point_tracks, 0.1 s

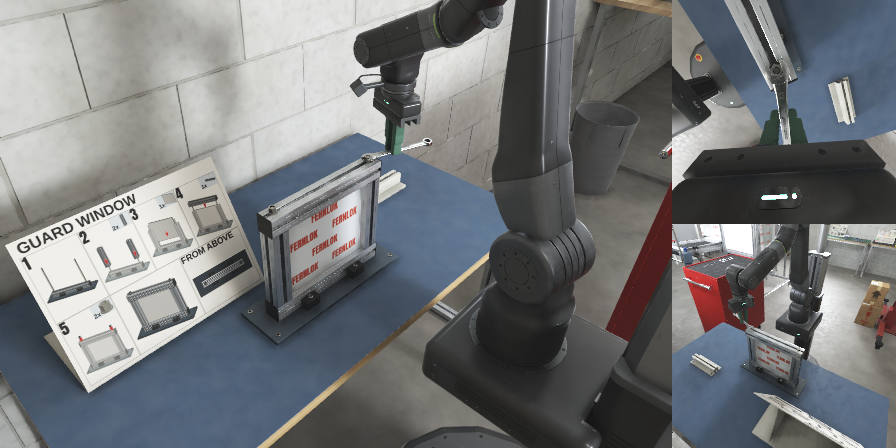R 121 -164 1151, -1 80 60, -44 -54 72, 13. Base. Camera 1608, 1 -80 -60
0: (396.6, 92.3, 1.079)
1: (396.2, 149.2, 1.139)
2: (388.1, 142.3, 1.163)
base: (0.000, 0.000, 0.000)

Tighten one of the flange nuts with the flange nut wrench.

0: (398.7, 94.0, 1.072)
1: (395.8, 149.9, 1.136)
2: (392.3, 145.4, 1.151)
